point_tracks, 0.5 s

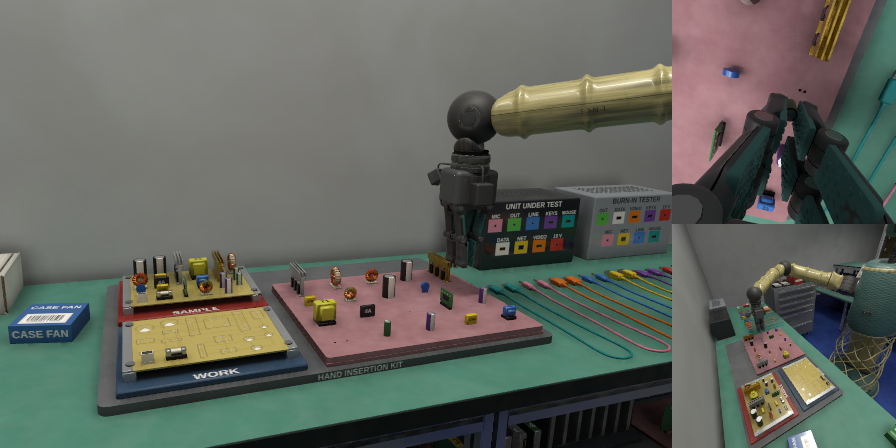R 217 52 944, -3 97 23, 94 -5 34, 8. Camera 359, 3 -97 -23
0: (467.3, 184.1, 0.917)
1: (454.1, 253.7, 0.940)
2: (468.3, 252.5, 0.949)

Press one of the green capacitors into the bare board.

0: (408.7, 187.0, 0.837)
1: (398.4, 262.8, 0.861)
2: (409.7, 261.9, 0.868)
